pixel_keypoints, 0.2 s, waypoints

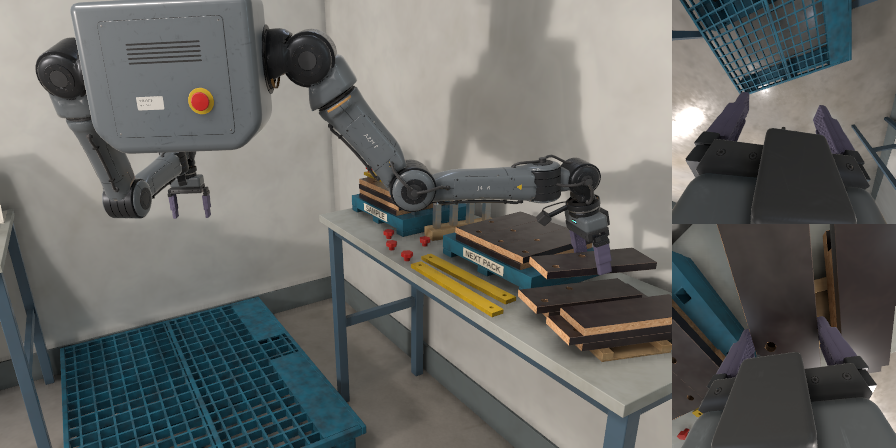R 588 82 1233, 30 89 34, 10 33 -94, 88. L -460 -33 1714, 5 94 34, 100 -3 -7, 94. Base. Camera 1501, -5 -94 -34

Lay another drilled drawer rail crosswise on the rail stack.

R724463550729520537739544548 L351429500 B500500500
